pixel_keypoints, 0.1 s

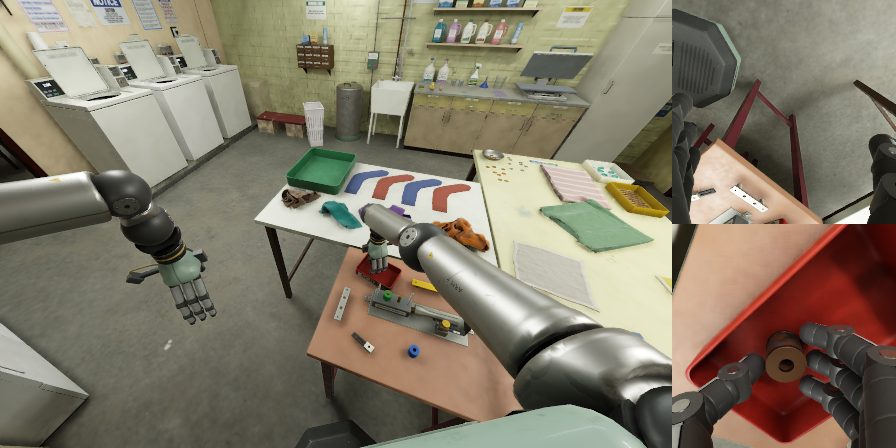R 158 172 929, 2 77 64, 28 61 -74, 30, tips 0 -24 145, 23 20 146, 0 24 147, -23 18 146. L -351 170 582, 0 72 69, -41 -63 66, 126, tips 0 76 145, 23 -74 147, 0 -74 147, -23 -74 147. Base. Camera 1655, 0 -73 -69

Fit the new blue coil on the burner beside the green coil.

R541524476535548483541564472t500493499i500508500m500505499r500510500 L343554500365564500365633500 B500500500
